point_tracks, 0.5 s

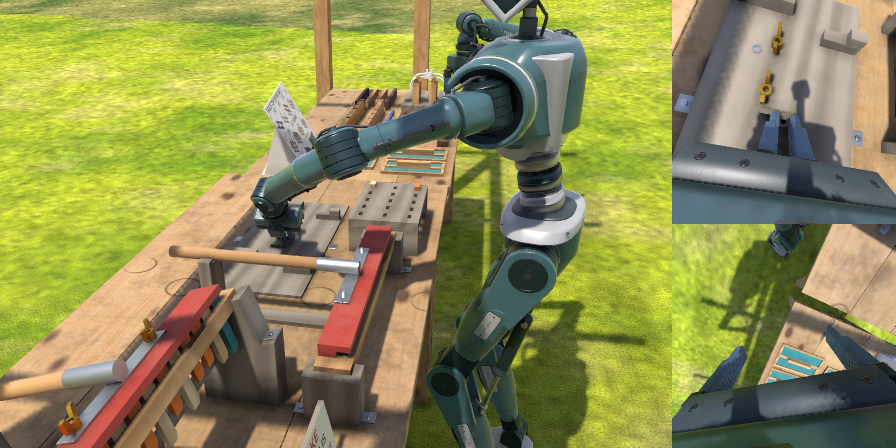R 389 -387 1817, 4 90 43, -92 20 -34, 110. L -123 30 1537, 15 47 87, 97 8 -21, 14. Base. Camera 703, -3 -90 -43
0: (466.2, 53.9, 1.766)
1: (482.1, 92.0, 1.839)
2: (445.5, 97.4, 1.795)
10: (275.6, 212.0, 1.432)
11: (293.1, 235.3, 1.533)
12: (280.2, 234.2, 1.540)
base: (0.000, 0.000, 0.000)

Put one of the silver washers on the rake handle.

0: (466.2, 53.9, 1.766)
1: (482.1, 92.0, 1.839)
2: (445.4, 97.4, 1.795)
10: (273.4, 186.7, 1.404)
11: (290.5, 212.1, 1.505)
12: (279.2, 211.2, 1.511)
